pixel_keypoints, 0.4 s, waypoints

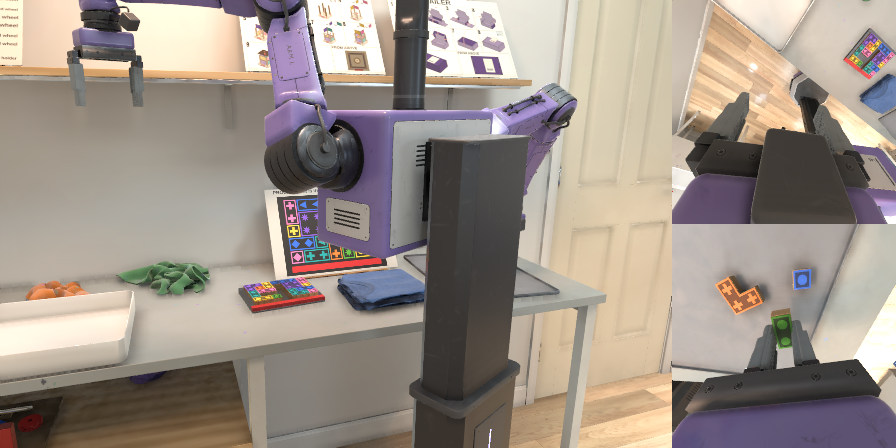R 550 89 1555, 0 97 24, 83 -13 55, 24. L -429 -235 919, 0 97 23, 72 -16 67, 94. Base. Camera 526, 0 -97 -23

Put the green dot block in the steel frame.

R627476469621533471628531468 L268214500305315500243314500 B500500500
